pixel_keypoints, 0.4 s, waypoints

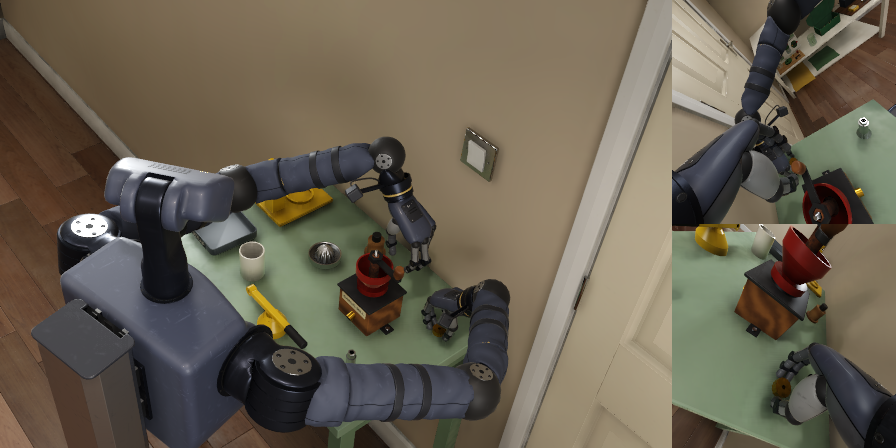R 227 232 1869, -5 73 68, -57 -58 58, 28, tips 14 25 124, 24 67 125, 6 69 125, -10 43 56, -22 42 51. L 133 68 1709, -12 67 74, -68 -60 43, 35, tips 15 -22 124, 24 -72 125, 6 -72 125, -10 -40 66, -21 -39 59. Base. Camera 1449, 5 -73 -68

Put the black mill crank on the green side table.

R611578482613648480595621485t501494500i500507500m500507500r500498509l500498507 L575489500556538499573559501t500499500r500500499l500500500 B500500500
